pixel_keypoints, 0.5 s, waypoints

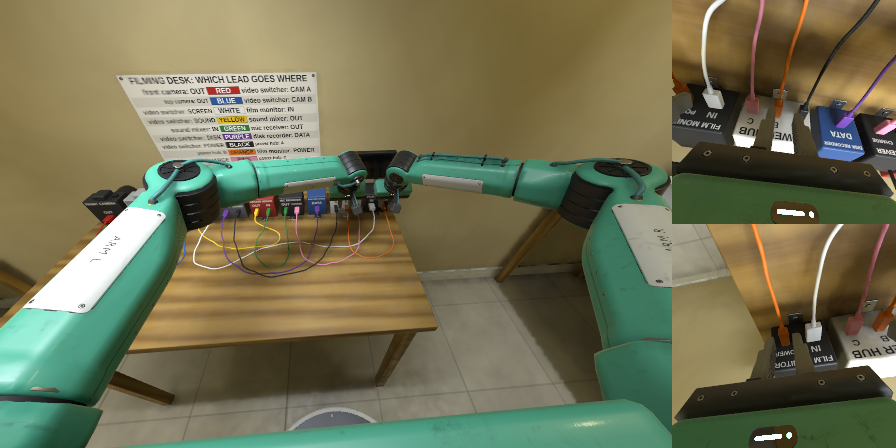R 175 -74 801, -3 37 93, -100 6 -5, 23. L 31 -69 783, -3 36 93, -100 5 -6, 23. Base. Head -4 43. Camera 561, 0 -73 -69

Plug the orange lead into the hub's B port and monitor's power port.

R537430408536459422524461421 L446433401447464416460463415 B500500500
